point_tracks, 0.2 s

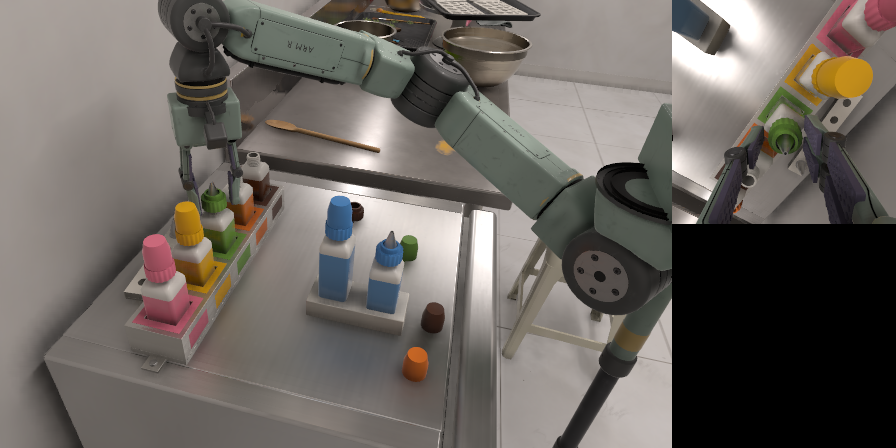R -176 -43 729, -4 81 58, -93 18 -33, 44. Base. Camera 538, 5 -81 -58
0: (204.1, 115.5, 0.659)
1: (235.1, 189.7, 0.740)
2: (190.5, 197.0, 0.719)
base: (0.000, 0.000, 0.000)

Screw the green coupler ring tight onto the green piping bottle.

0: (203.9, 115.7, 0.659)
1: (230.2, 185.1, 0.750)
2: (194.6, 202.1, 0.709)
